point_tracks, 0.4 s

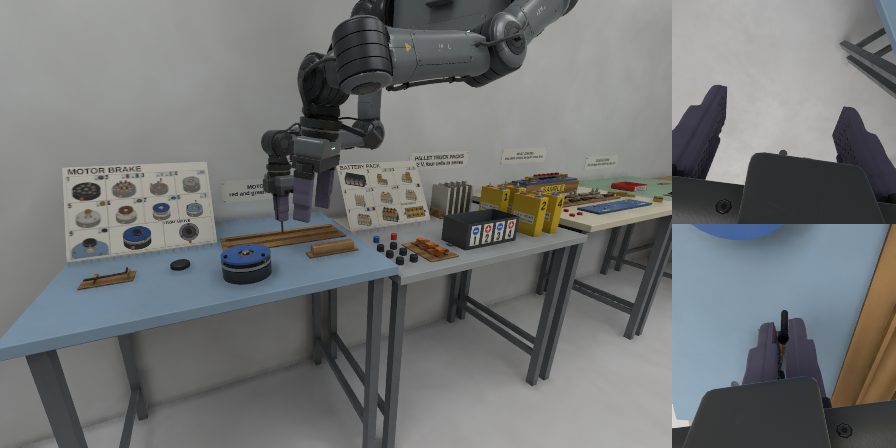R -159 -23 922, 0 95 31, -65 -23 72, 9. L -41 -30 563, -12 93 35, 33 -30 90, 82. Base. Camera 1238, 0 -95 -31
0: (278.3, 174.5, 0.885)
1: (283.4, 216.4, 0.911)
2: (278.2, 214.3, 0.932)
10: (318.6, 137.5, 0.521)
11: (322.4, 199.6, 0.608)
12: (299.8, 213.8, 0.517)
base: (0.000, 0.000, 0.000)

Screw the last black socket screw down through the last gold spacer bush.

0: (246.6, 178.2, 0.857)
1: (253.1, 220.9, 0.887)
2: (247.4, 219.3, 0.901)
10: (318.5, 137.5, 0.521)
11: (322.4, 199.6, 0.608)
12: (299.8, 213.9, 0.517)
